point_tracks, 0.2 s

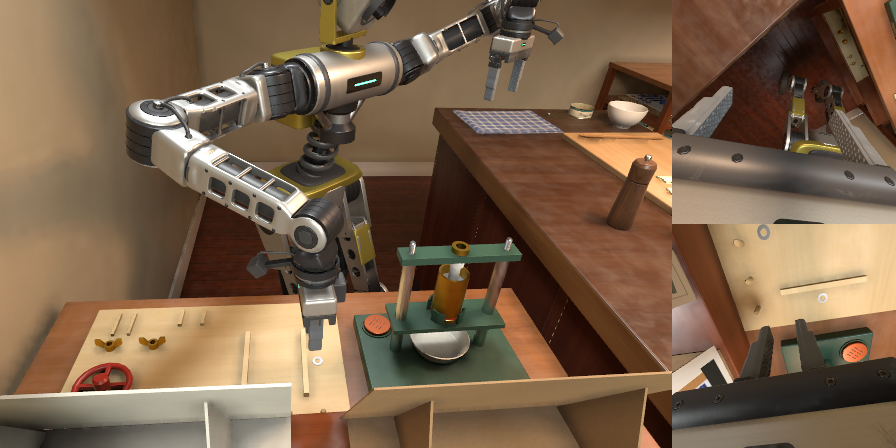R -36 178 735, -5 84 54, -17 -54 83, 27. L 390 -315 1078, -5 84 53, -69 36 -63, 110. Base. Camera 703, 5 -84 -54
0: (314.2, 275.2, 0.671)
1: (314.6, 344.5, 0.716)
2: (310.7, 323.2, 0.755)
10: (513.8, 35.2, 1.014)
11: (487.3, 94.3, 1.037)
12: (513.0, 84.8, 1.119)
base: (0.000, 0.000, 0.000)

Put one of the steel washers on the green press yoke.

0: (292.5, 296.2, 0.682)
1: (291.9, 363.2, 0.727)
2: (293.6, 341.1, 0.766)
10: (513.8, 35.2, 1.014)
11: (487.3, 94.3, 1.037)
12: (513.0, 84.7, 1.119)
